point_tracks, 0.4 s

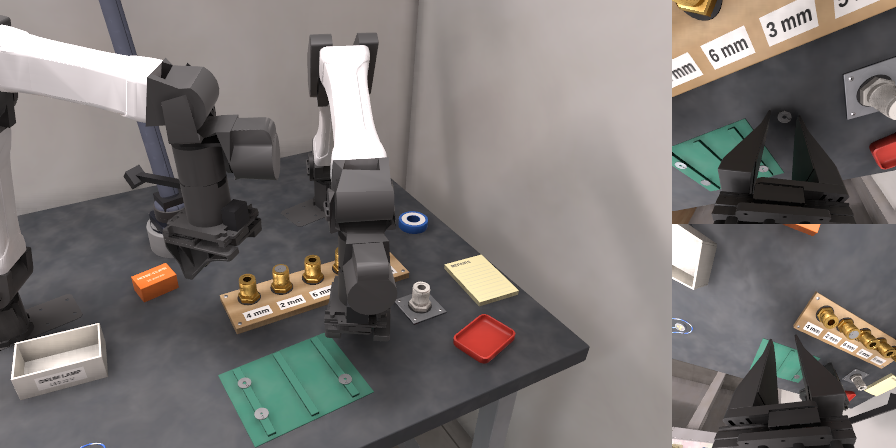R -194 57 792, 5 85 53, 41 -50 76, 28. L 36 143 857, 0 82 57, 100 5 -8, 34. Camera 607, -1 -83 -55
0: (176.7, 188.0, 0.728)
1: (182.9, 274.6, 0.774)
2: (203.9, 255.0, 0.810)
10: (360.8, 255.8, 0.789)
11: (377.3, 320.2, 0.855)
12: (341.1, 318.0, 0.859)

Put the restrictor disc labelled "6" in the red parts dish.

0: (176.6, 188.0, 0.728)
1: (182.9, 274.5, 0.774)
2: (203.9, 255.0, 0.810)
10: (360.5, 257.2, 0.791)
11: (377.1, 321.7, 0.857)
12: (341.0, 319.5, 0.861)
